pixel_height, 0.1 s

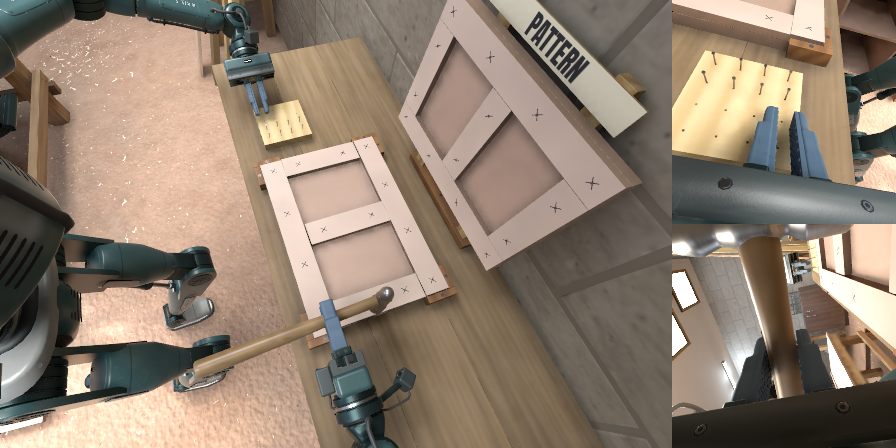R 12 516 96, -32 0 95, 1 100 0, 23. L -155 601 597, 29 52 -81, -94 0 -34, 13. Base. Camera 646, 4 90 43, 100 -5 0

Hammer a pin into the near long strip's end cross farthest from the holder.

R326309130500500499477 L263116040502500501500 B500500500
